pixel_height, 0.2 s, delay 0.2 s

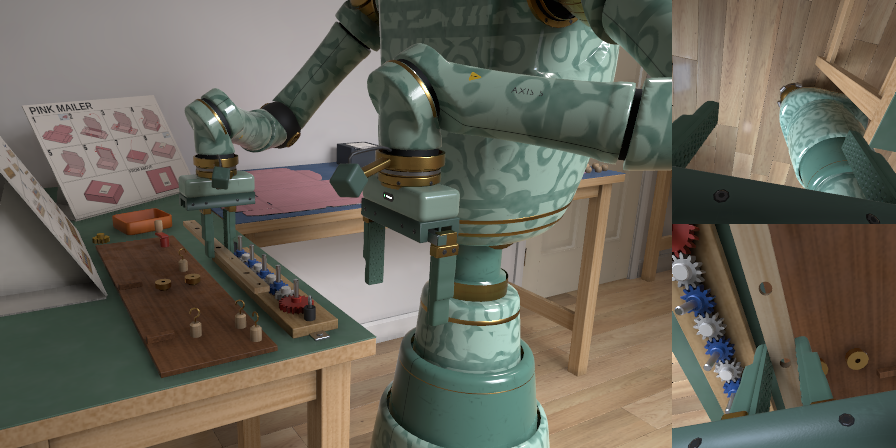R -187 314 945, -1 100 -1, -88 -1 -47, 21. L 75 249 608, -1 100 0, -47 -1 88, 110. Base. Camera 403, 0 28 96, 100 -1 0

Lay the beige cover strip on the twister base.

R250249076501500499479 L403290154500500500500 B500500500
